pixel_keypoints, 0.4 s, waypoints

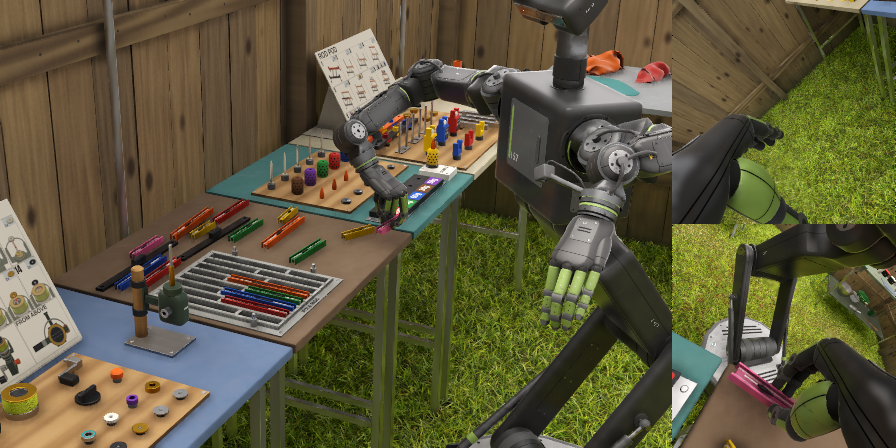R 127 -8 2356, -2 92 39, 86 21 -46, 14, tips 15 32 124, 23 61 125, 6 60 125, -10 40 60, -21 39 55. L 348 122 1519, -2 92 39, 55 -31 78, 96, tips 15 12 123, 21 -106 124, 4 -106 125, -13 -107 122, -28 -104 102. Base. Camera 1753, 1 -92 -39

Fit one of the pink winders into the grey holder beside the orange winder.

R543418481538489481544493481t501511497i499495498m500495498r500501496l500501497 L733510500739597500711640500 B500500500
